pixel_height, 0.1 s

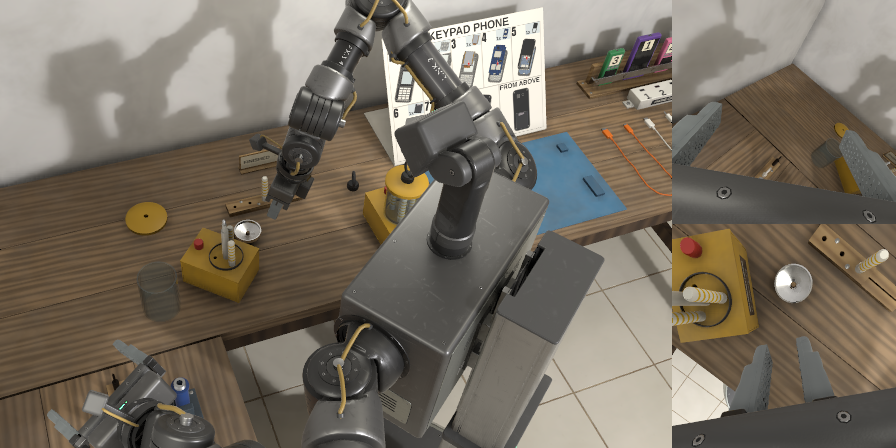R -38 1250 1072, -24 97 7, 30 0 95, 24. L -261 992 528, -67 40 63, 60 -21 77, 110. Base. Camera 1405, 5 77 64, 100 -7 0

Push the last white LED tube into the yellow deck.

R280189140497495488500 L090383413 B500500500
